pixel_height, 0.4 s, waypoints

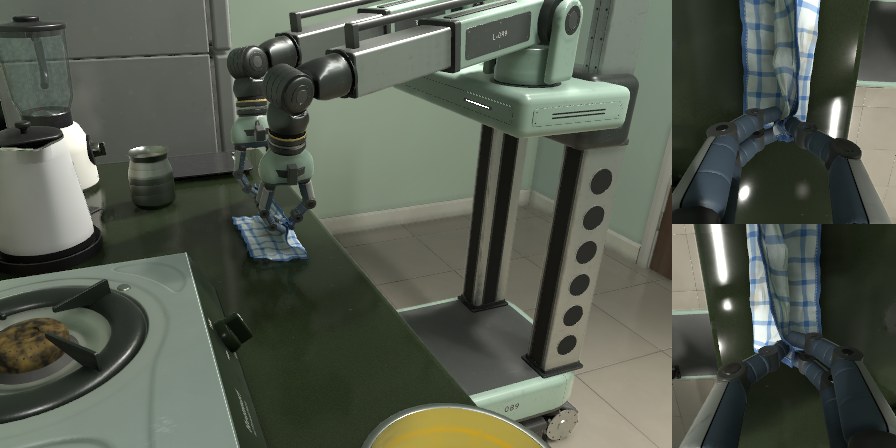R -151 394 1039, 7 98 -20, -94 0 -35, 0, tips 0 -3 145, 12 10 145, -12 6 148. L -87 395 885, -7 98 19, 94 0 34, 3, tips 0 9 145, 12 -11 147, -12 -9 145. Camera 462, 0 41 91, 100 0 0

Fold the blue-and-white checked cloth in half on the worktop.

R253198052502500500500t500511495i500498499m500488495 L277231051499499499497t500497499i500505498m500500500
